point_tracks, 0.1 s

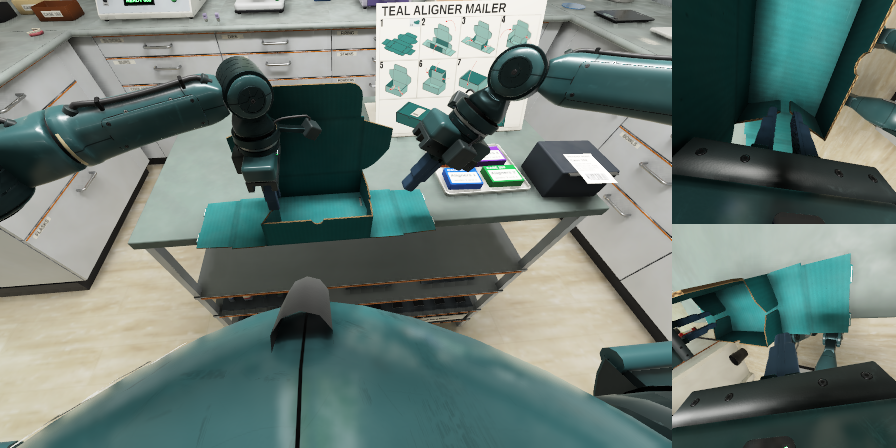R 135 -75 487, -49 57 66, 87 24 44, 0. L -119 -49 516, 0 61 79, 8 79 -61, 21. Base. Head -5 52. Camera 1321, 0 -62 -79
0: (462.6, 128.3, 0.408)
1: (405.4, 179.9, 0.482)
2: (413.6, 183.4, 0.491)
10: (258.9, 144.7, 0.421)
11: (272.3, 205.2, 0.504)
12: (273.5, 189.8, 0.529)
base: (0.000, 0.000, 0.000)
head: (-0.089, 0.907)

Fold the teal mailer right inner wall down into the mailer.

0: (489.9, 148.8, 0.428)
1: (430.7, 195.6, 0.501)
2: (438.1, 198.6, 0.510)
10: (259.5, 149.3, 0.430)
11: (272.3, 208.4, 0.512)
12: (273.5, 192.7, 0.537)
head: (-0.088, 0.906)
